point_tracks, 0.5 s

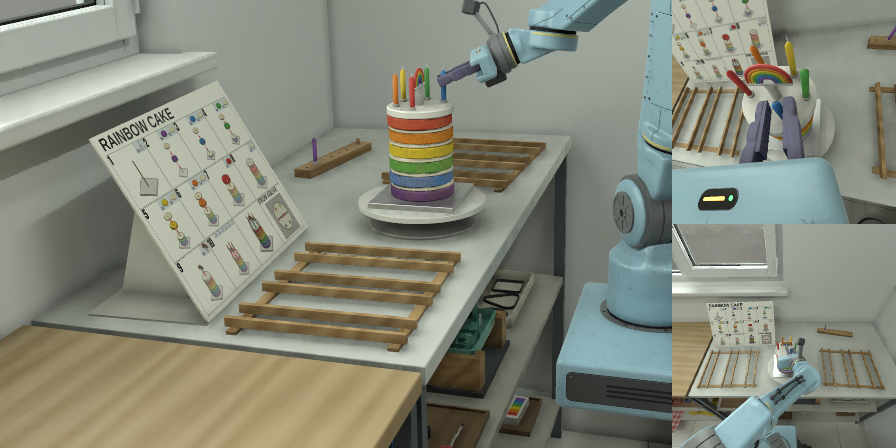R 186 -249 1720, -89 37 26, 14 -31 94, 15. Base. Camera 570, -5 -95 -31
0: (510.7, 47.6, 1.689)
1: (444.0, 78.5, 1.703)
2: (444.8, 74.9, 1.736)
base: (0.000, 0.000, 0.000)

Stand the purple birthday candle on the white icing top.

0: (527.9, 38.3, 1.696)
1: (462.0, 70.3, 1.707)
2: (461.8, 66.9, 1.740)
